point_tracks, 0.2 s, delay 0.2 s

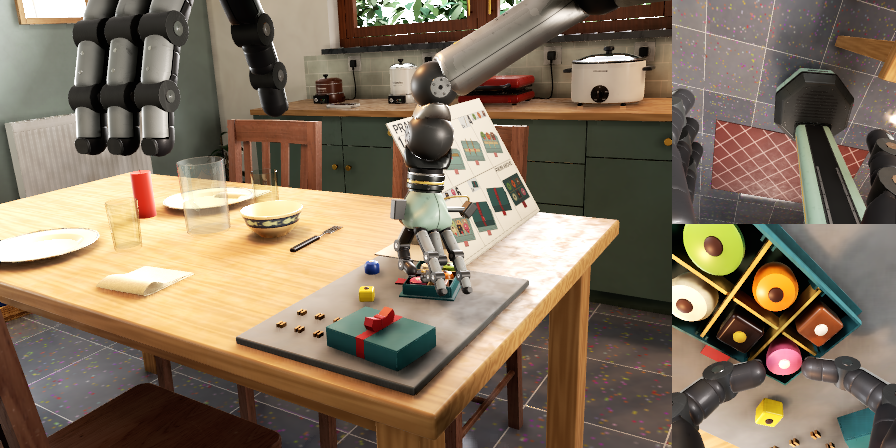R 135 90 1062, -6 99 16, 42 17 -89, 24, tips 0 -22 129, 23 101 130, 0 20 131, -23 101 130. L -78 -72 398, 7 96 28, 44 -28 85, 126, tips 0 76 145, 23 -74 147, 0 -74 147, -23 -74 147. Base. Camera 424, -7 -96 -28
0: (422.7, 205.5, 1.043)
1: (410.0, 274.7, 1.082)
2: (424.4, 281.3, 1.042)
3: (0.000, -0.022, 0.129)
4: (0.023, 0.101, 0.130)
5: (0.000, 0.020, 0.131)
6: (-0.023, 0.101, 0.130)
10: (182.1, -108.4, 0.365)
11: (270.7, 93.4, 0.461)
12: (122.4, 123.1, 0.336)
13: (0.000, 0.076, 0.145)
14: (0.023, -0.074, 0.147)
15: (0.000, -0.074, 0.147)
16: (-0.023, -0.074, 0.147)
base: (0.000, 0.000, 0.000)

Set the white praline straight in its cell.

0: (422.2, 204.0, 1.043)
1: (409.5, 273.2, 1.082)
2: (423.9, 279.7, 1.042)
4: (0.023, 0.102, 0.130)
6: (-0.023, 0.102, 0.129)
10: (182.1, -108.6, 0.365)
11: (270.8, 93.3, 0.461)
12: (122.5, 123.1, 0.336)
